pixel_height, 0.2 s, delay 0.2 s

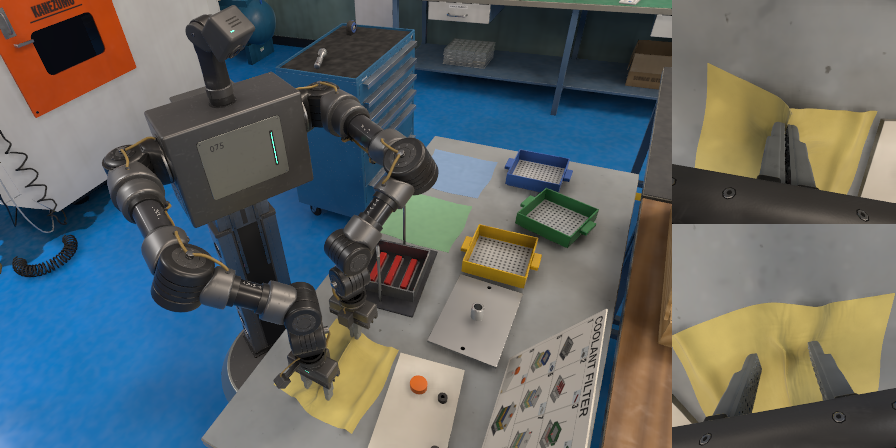R -137 1013 611, 0 100 0, -84 0 54, 49. L -42 995 752, 0 100 0, 84 0 -54, 2. Base. Camera 1041, -6 64 77, 100 9 0

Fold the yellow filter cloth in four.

R318390016500500500500 L355332045500500500498 B500500500
